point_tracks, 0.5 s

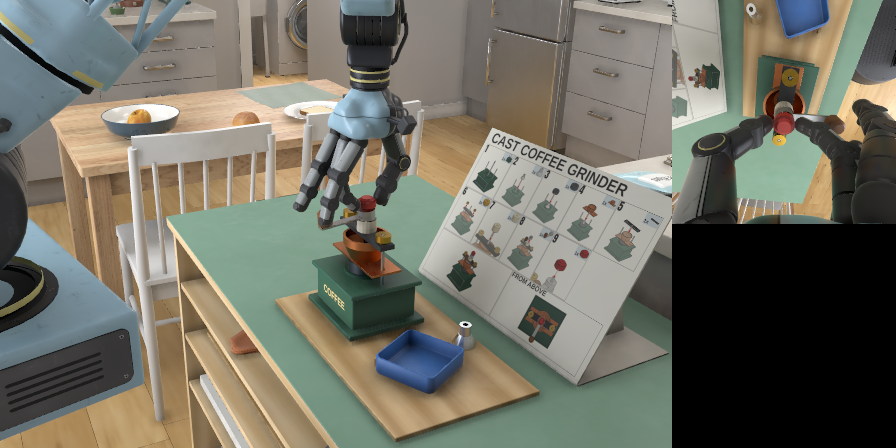R 50 -45 1225, 0 92 39, -85 21 -49, 28, tips 0 -27 175, 30 95 176, 0 24 178, -30 104 173. Camera 1445, 0 -92 -39
0: (367.8, 121.4, 1.177)
1: (378.5, 191.7, 1.236)
2: (353.8, 197.4, 1.213)
3: (0.000, -0.027, 0.175)
4: (0.030, 0.095, 0.176)
5: (0.000, 0.024, 0.178)
6: (-0.030, 0.104, 0.173)

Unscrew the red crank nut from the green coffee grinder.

0: (367.4, 121.7, 1.178)
1: (380.2, 191.5, 1.239)
2: (351.3, 198.1, 1.211)
3: (0.000, -0.031, 0.176)
4: (0.030, 0.113, 0.166)
5: (0.000, 0.028, 0.178)
6: (-0.030, 0.118, 0.163)
